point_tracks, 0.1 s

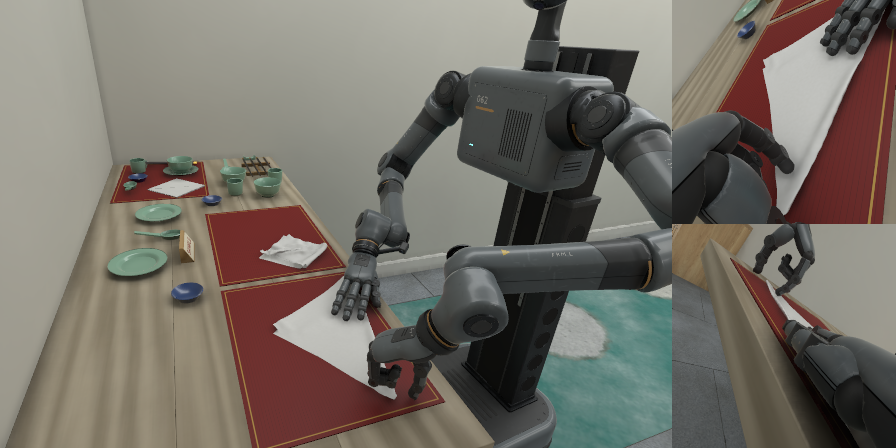R 55 204 947, -13 99 9, -24 6 -97, 28, tips 58 103 74, 33 143 96, 6 154 101, -22 145 97. L 95 262 675, 1 92 40, 92 15 -37, 29, tips 17 -15 123, 26 -78 125, 6 -43 75, -13 -40 66. Base. Camera 1319, 5 -91 -42
0: (366.3, 260.6, 0.937)
1: (360.8, 309.2, 0.971)
2: (357.0, 314.7, 0.924)
3: (0.058, 0.103, 0.074)
4: (0.033, 0.143, 0.096)
5: (0.006, 0.154, 0.101)
6: (-0.022, 0.145, 0.097)
10: (397.3, 323.2, 0.627)
11: (408.1, 388.0, 0.666)
12: (379.0, 379.2, 0.684)
13: (0.017, -0.015, 0.123)
14: (0.026, -0.078, 0.125)
15: (0.006, -0.043, 0.075)
16: (-0.013, -0.040, 0.066)
base: (0.000, 0.000, 0.000)

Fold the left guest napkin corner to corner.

0: (365.9, 259.9, 0.941)
1: (361.4, 308.3, 0.975)
2: (359.7, 314.1, 0.929)
3: (0.058, 0.104, 0.074)
5: (0.006, 0.151, 0.104)
6: (-0.022, 0.144, 0.097)
10: (417.9, 322.7, 0.636)
11: (427.8, 385.8, 0.676)
12: (399.1, 378.2, 0.692)
13: (0.017, -0.016, 0.123)
14: (0.026, -0.076, 0.125)
15: (0.006, -0.044, 0.074)
16: (-0.013, -0.041, 0.066)
